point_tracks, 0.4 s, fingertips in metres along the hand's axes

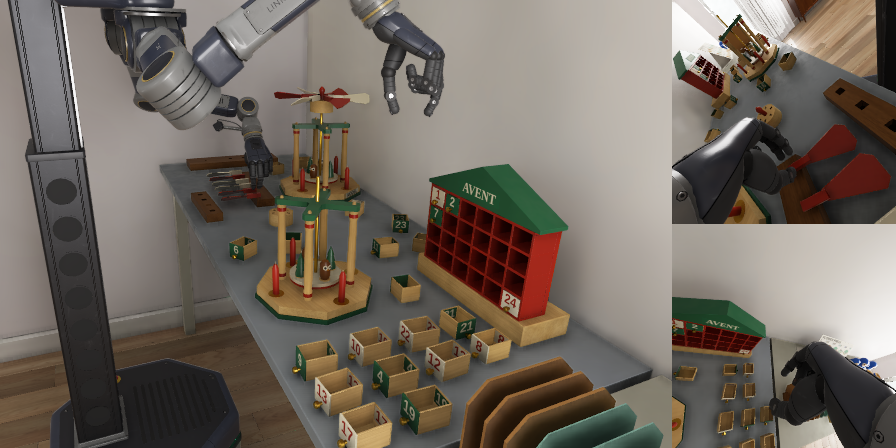R 118 -182 814, -4 93 37, 100 6 -6, 22, tips 15 21 124, 15 73 126, 7 43 74, -10 40 66, -21 39 59. L -255 -128 1652, -1 92 39, -38 -37 85, 17, tips 15 -31 124, 23 -63 125, 6 -63 125, -10 -40 66, -21 -39 60. Base. Camera 568, 4 -93 -37
0: (418.3, 22.6, 0.770)
1: (397.3, 104.7, 0.815)
2: (424.7, 106.1, 0.813)
3 thumb: (0.015, 0.021, 0.124)
4 index: (0.015, 0.073, 0.126)
5 middle: (0.007, 0.043, 0.074)
6 ring: (-0.010, 0.040, 0.066)
7 little: (-0.021, 0.039, 0.059)
10: (252.0, 145.0, 1.605)
11: (252.4, 180.6, 1.668)
12: (255.3, 184.1, 1.637)
13 thumb: (0.015, -0.031, 0.124)
14 index: (0.023, -0.063, 0.125)
15 middle: (0.006, -0.063, 0.125)
16 ring: (-0.010, -0.040, 0.066)
17 little: (-0.021, -0.039, 0.060)
base: (0.000, 0.000, 0.000)

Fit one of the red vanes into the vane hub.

0: (418.1, 22.4, 0.770)
1: (397.0, 104.5, 0.815)
2: (424.5, 105.9, 0.813)
4 index: (0.016, 0.073, 0.125)
6 ring: (-0.010, 0.040, 0.065)
10: (253.1, 152.7, 1.615)
11: (253.5, 187.9, 1.676)
12: (256.2, 191.4, 1.646)
13 thumb: (0.015, -0.034, 0.124)
14 index: (0.023, -0.060, 0.126)
15 middle: (0.006, -0.061, 0.125)
